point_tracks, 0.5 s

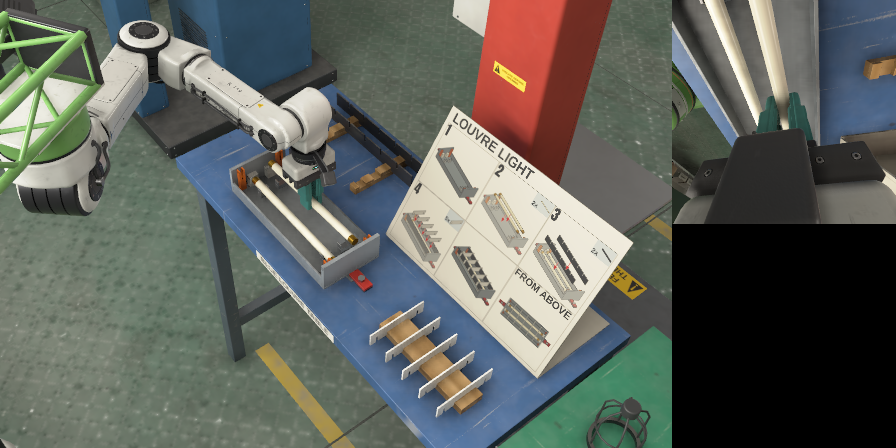R -51 -50 1627, 2 68 74, 80 -45 40, 15. Base. Camera 2061, -1 -66 -75
0: (307.5, 154.2, 1.539)
1: (303.1, 201.9, 1.620)
2: (316.9, 194.3, 1.634)
base: (0.000, 0.000, 0.000)

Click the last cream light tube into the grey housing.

0: (307.6, 156.4, 1.544)
1: (306.1, 202.3, 1.628)
2: (314.2, 198.0, 1.636)
